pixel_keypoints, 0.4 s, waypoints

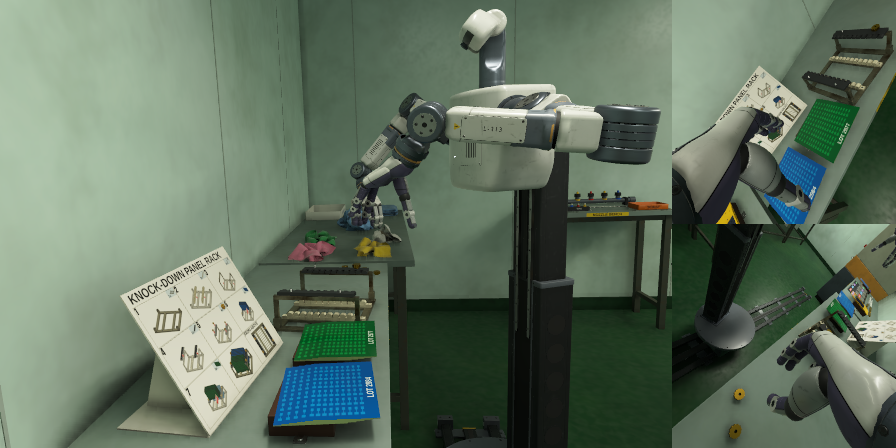R 151 0 1890, 4 99 16, 24 14 -96, 42, tips 15 18 124, 23 75 126, 6 75 125, -10 40 66, -21 39 60. L 104 -6 1007, 4 99 17, 81 6 -58, 96, tips 15 12 123, 21 -106 124, 4 -106 125, -13 -107 122, -28 -104 102. Base. Camera 1336, -5 -99 -16

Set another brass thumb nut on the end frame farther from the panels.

R538512514536554516542560511t500500500i500501500m500500500l500500499 L547407500 B500500500
